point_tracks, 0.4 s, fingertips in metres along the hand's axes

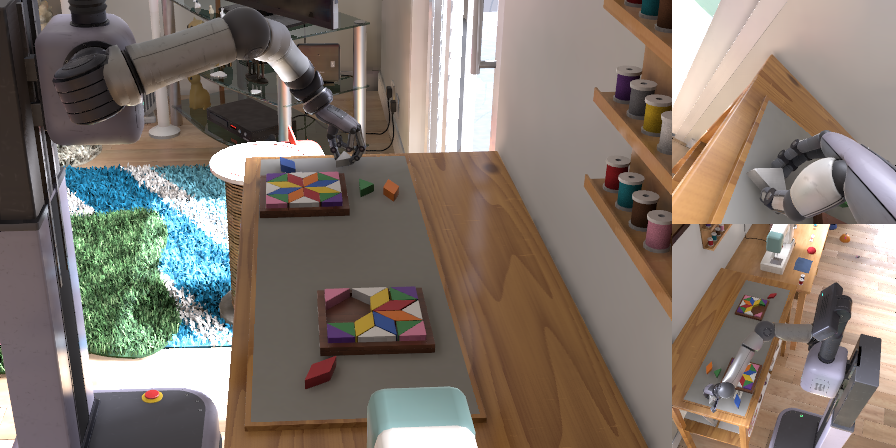R 19 -141 2136, 1 90 44, 95 12 -27, 20, tips 12 23 104, 20 56 105, 5 56 105, -8 34 52. Base. Camera 839, -1 -90 -44
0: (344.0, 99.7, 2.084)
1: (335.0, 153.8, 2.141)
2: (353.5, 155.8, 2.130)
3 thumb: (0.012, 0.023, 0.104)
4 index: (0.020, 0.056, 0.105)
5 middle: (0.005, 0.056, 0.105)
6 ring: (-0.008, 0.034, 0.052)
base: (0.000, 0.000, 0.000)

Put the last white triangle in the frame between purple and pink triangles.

0: (343.8, 87.4, 2.064)
1: (338.2, 142.7, 2.120)
2: (349.9, 143.9, 2.113)
3 thumb: (0.013, 0.029, 0.103)
4 index: (0.020, 0.053, 0.105)
5 middle: (0.005, 0.054, 0.104)
6 ring: (-0.008, 0.034, 0.051)
